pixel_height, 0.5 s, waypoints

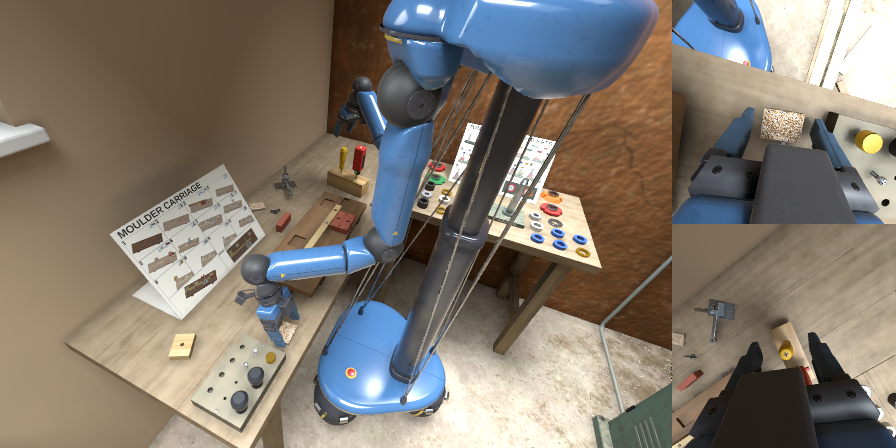R 72 551 1332, -25 93 28, 74 0 67, 66. L -75 787 499, 32 94 -11, -32 0 -95, 81. Base. Camera 814, 5 63 78, 100 -8 0

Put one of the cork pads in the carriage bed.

R342130263 L287329023500500500460 B500500500
